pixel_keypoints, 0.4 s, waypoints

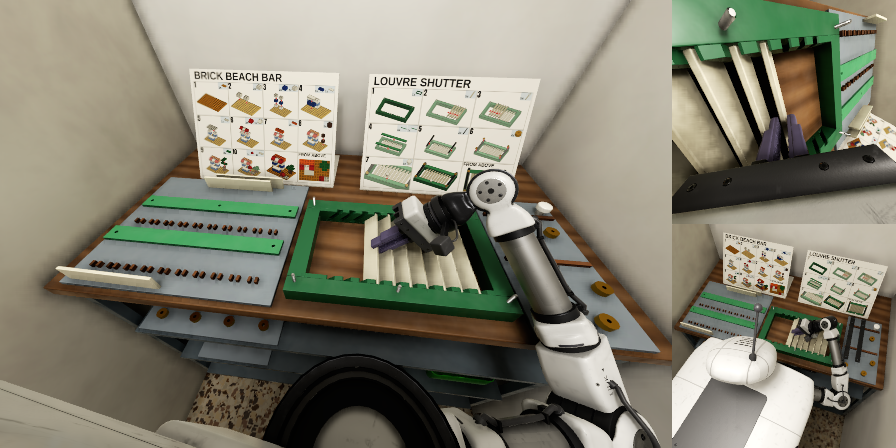R 94 45 493, -70 44 56, -71 -55 -45, 11. Base. Camera 1240, 0 -70 -72

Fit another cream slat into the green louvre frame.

R600484472551529476541518475 B500500500
